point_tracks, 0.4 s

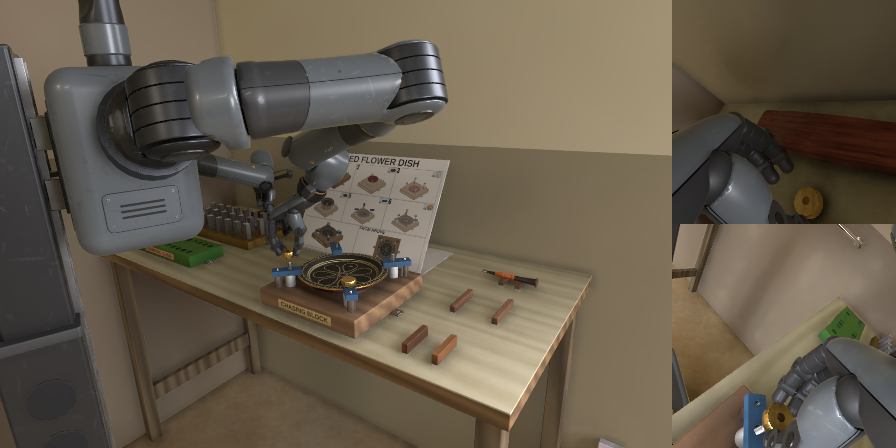R -107 56 992, 5 96 29, -91 -7 40, 22, tips 16 27 123, 25 66 124, 6 65 124, -14 43 56. L -235 -38 1570, 4 96 29, 21 28 -94, 41, tips 17 -19 123, 26 -76 125, 6 -76 125, -13 -40 66. Base. Camera 469, -4 -95 -29
0: (282.2, 196.0, 0.958)
1: (295.2, 249.0, 0.984)
2: (279.0, 247.3, 1.001)
3: (0.016, 0.027, 0.123)
4: (0.025, 0.066, 0.124)
5: (0.006, 0.065, 0.124)
6: (-0.014, 0.043, 0.056)
10: (265.8, 178.9, 1.535)
11: (269.3, 214.5, 1.541)
12: (268.1, 210.1, 1.598)
13: (0.017, -0.019, 0.123)
14: (0.026, -0.076, 0.125)
15: (0.006, -0.076, 0.125)
16: (-0.013, -0.040, 0.066)
base: (0.000, 0.000, 0.000)

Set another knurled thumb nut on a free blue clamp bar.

0: (282.2, 199.3, 0.961)
1: (292.6, 251.7, 0.991)
2: (282.2, 250.6, 1.001)
3: (0.017, 0.038, 0.120)
4: (0.024, 0.060, 0.122)
5: (0.006, 0.061, 0.122)
6: (-0.013, 0.043, 0.056)
10: (266.7, 182.0, 1.538)
11: (270.3, 217.5, 1.546)
12: (269.1, 212.9, 1.603)
13: (0.017, -0.018, 0.123)
14: (0.026, -0.075, 0.125)
15: (0.006, -0.075, 0.124)
